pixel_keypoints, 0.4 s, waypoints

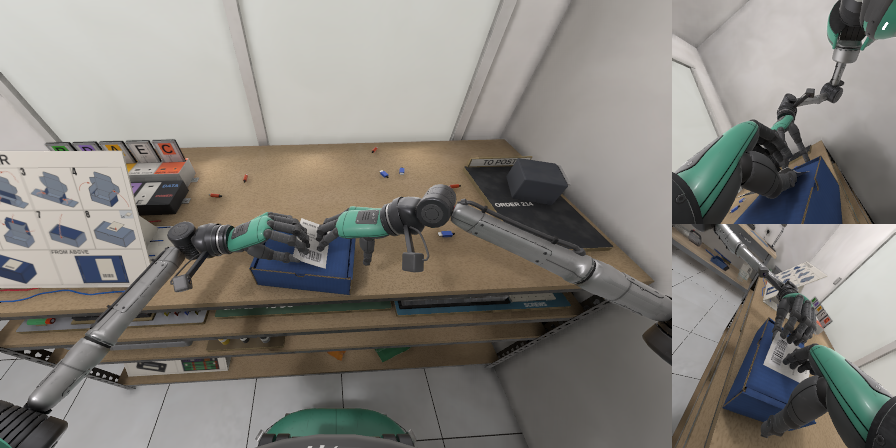R 18 62 526, -19 59 78, -94 -33 2, 90, tips 15 -6 125, 21 99 126, 4 99 126, -13 100 121, -28 100 105. L -76 59 496, 83 40 39, -56 61 56, 22, tips 15 -29 125, 21 -65 125, 4 -65 126, -13 -66 121, -27 -68 109. Base. Head 0 42. Camera 1334, 0 -68 -73

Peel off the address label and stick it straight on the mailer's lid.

R522499522t500500500i500500500m500500500r500500500l500500500 L404508499t500500499i500500500m500500500r500500500 B500500500
